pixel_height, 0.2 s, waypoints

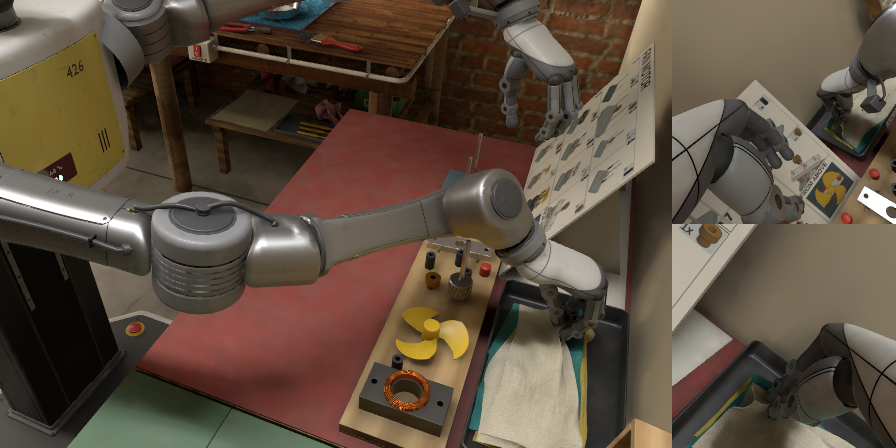R 324 622 564, 16 99 -1, 95 -16 -29, 0, tips 17 42 136, 26 53 135, 6 57 137, -11 51 132. L 289 444 786, -1 100 -7, -67 4 74, 39, tips 14 -23 134, 25 -79 136, 7 -79 135, -11 -80 132. Base. Camera 677, 0 63 78, 100 -1 0

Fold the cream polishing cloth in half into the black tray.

R565321047500500501501t504529489i495487495m500491495r500500500 L527125232t500500500i500500500m500500500r500500500 B500500500
